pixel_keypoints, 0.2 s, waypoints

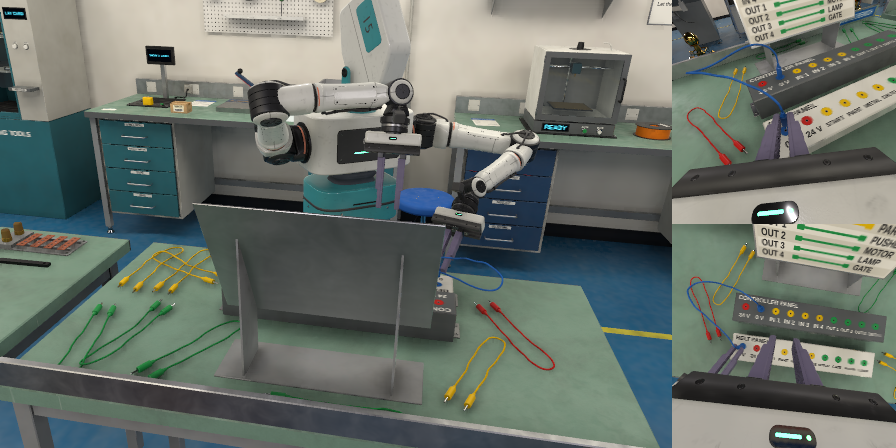R 123 -48 1287, -8 99 8, -99 -9 14, 30. L 263 107 1379, -43 78 -45, -87 -22 44, 13. Base. Camera 725, 3 -92 -39

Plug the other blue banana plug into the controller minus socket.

R555393500 L618506500598560498606563502 B500500500
